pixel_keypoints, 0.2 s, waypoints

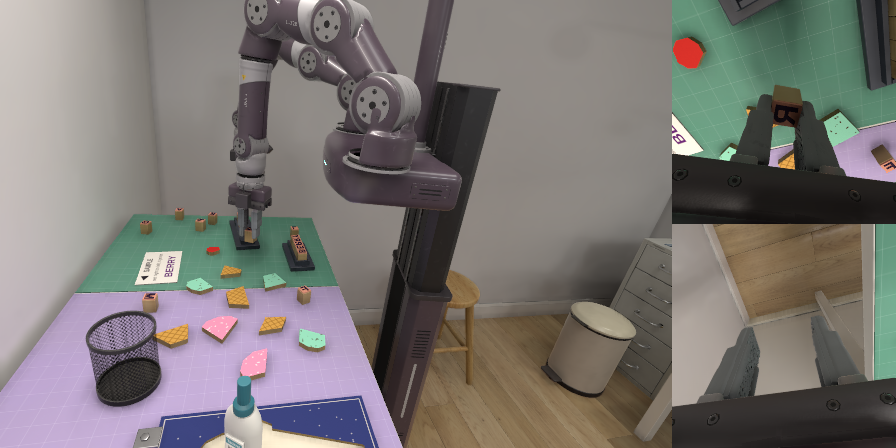R -339 -155 1308, -11 91 39, 15 40 -90, 49. L -222 19 917, -11 92 38, 96 19 -19, 23. Base. Camera 1392, 11 -91 -39

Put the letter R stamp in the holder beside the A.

R408387500408432500407440500 L412434554415498556408497547 B500500500
